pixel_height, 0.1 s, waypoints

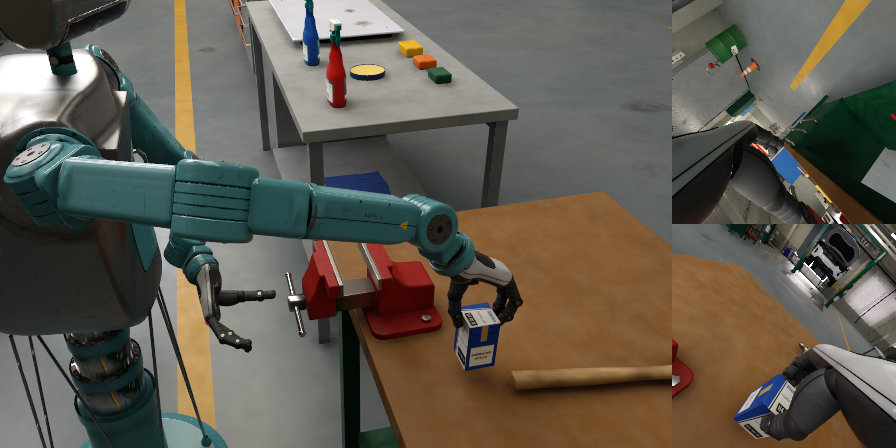R 203 635 746, -1 100 0, 98 1 22, 45, tips 16 15 124, 21 75 125, 4 75 125. L -161 746 882, 95 13 -28, 30 -22 93, 96, tips 15 12 123, 21 -106 124, 4 -106 125. Camera 756, -1 53 85, 100 2 0

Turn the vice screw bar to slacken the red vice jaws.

R479335085500500499485t501514498i500491499m500496499 L257318010499501500500t500499500
